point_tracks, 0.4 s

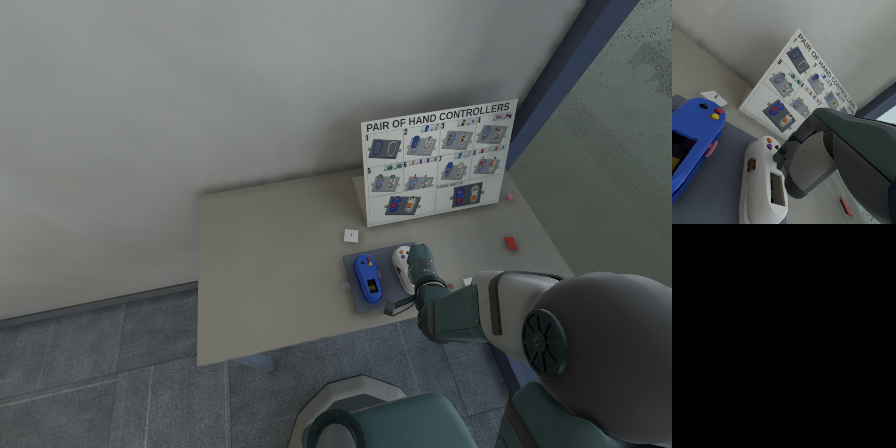R 191 98 754, 4 16 99, 10 -98 16, 0, tips 21 44 80, 17 47 124, 6 44 75. Base. Head 77 60. Camera 765, 0 -50 -87
0: (421.8, 259.2, 0.636)
1: (409.6, 265.2, 0.753)
2: (410.1, 257.3, 0.756)
3: (0.021, 0.044, 0.080)
4: (0.017, 0.047, 0.124)
5: (0.006, 0.044, 0.075)
base: (0.000, 0.000, 0.000)
head: (1.349, 1.051)

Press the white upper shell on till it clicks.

0: (419.6, 262.2, 0.655)
1: (408.3, 268.9, 0.771)
2: (408.6, 261.2, 0.775)
4: (0.017, 0.048, 0.124)
